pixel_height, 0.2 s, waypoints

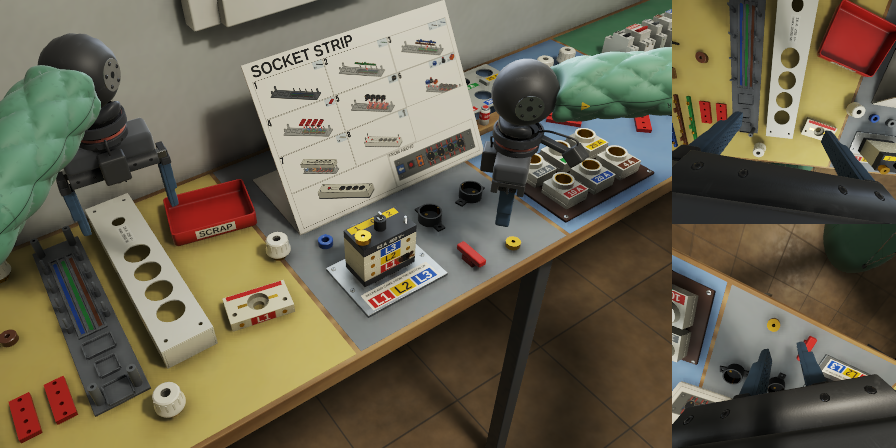R 232 655 747, 0 100 0, -32 0 -95, 36. L -313 545 650, 0 100 0, 89 0 46, 110. Camera 747, -3 67 74, 100 5 0

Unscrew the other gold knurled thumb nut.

R454201130500580500500 L128209201
